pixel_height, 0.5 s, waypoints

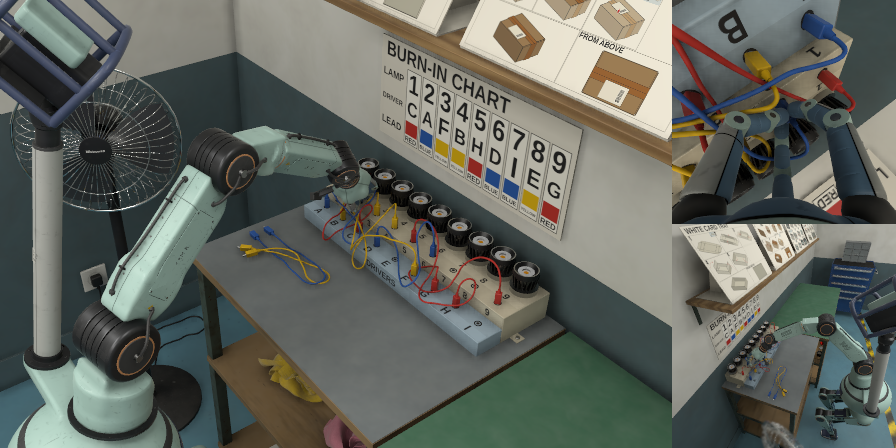R 59 1067 1645, 21 76 62, 18 -65 73, 3, tips 0 -2 142, 12 6 145, -12 3 146. Base. Camera 1161, 0 57 82, 100 0 0

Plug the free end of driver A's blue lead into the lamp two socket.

R359196092500500500523t500479506i504504502m495508501 B500500500
